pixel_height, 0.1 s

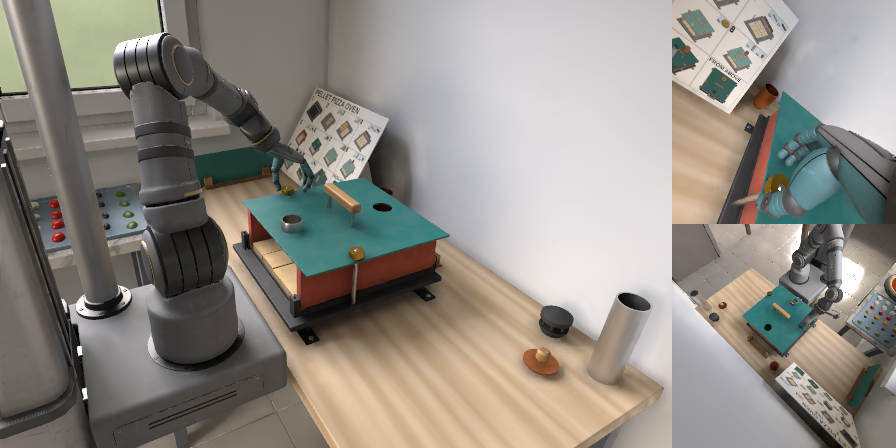R -89 440 985, 0 100 0, 99 0 17, 45, tips 13 11 105, 18 68 106, 3 69 106. Base. Camera 601, 2 48 88, 100 -4 0

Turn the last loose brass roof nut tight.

R287187160500500500501t500499500i500500500m500500500 B500500500
